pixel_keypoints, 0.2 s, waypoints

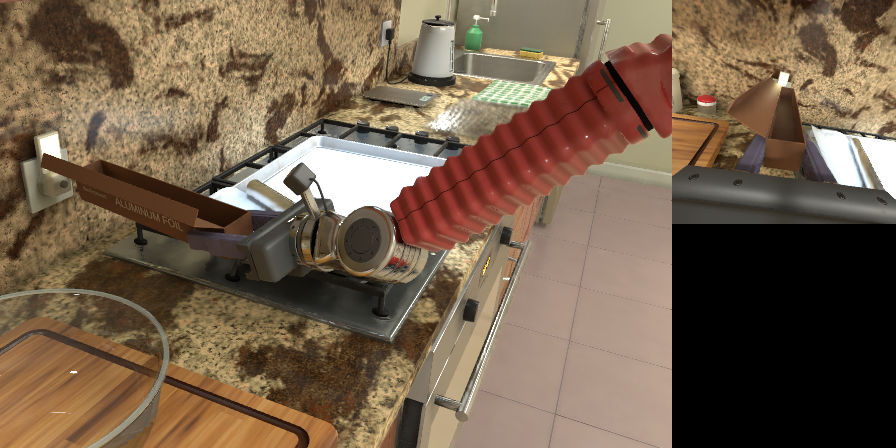R -165 8 822, -78 -6 62, 57 -45 69, 49. Camera 530, 5 -90 -44

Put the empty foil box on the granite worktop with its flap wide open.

R430571517344576504376546507
